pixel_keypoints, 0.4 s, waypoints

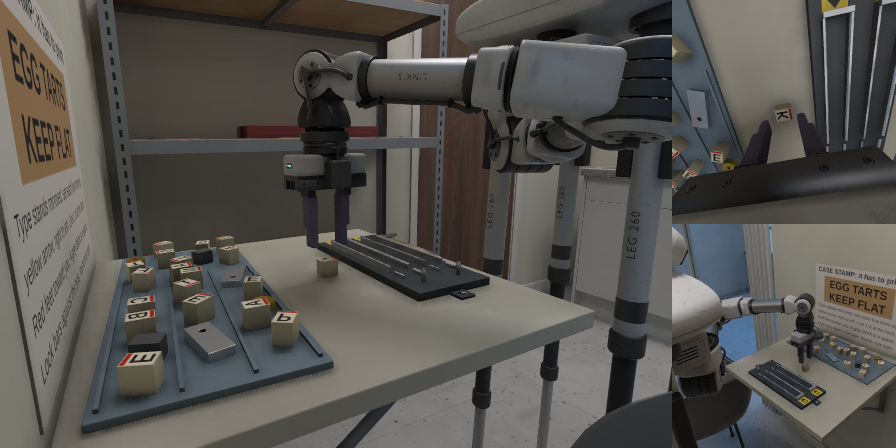R -13 19 588, 2 98 19, 86 -11 49, 37. Base. Camera 194, -2 -98 -20

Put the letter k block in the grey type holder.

R489429511473554513507545508 B500500500
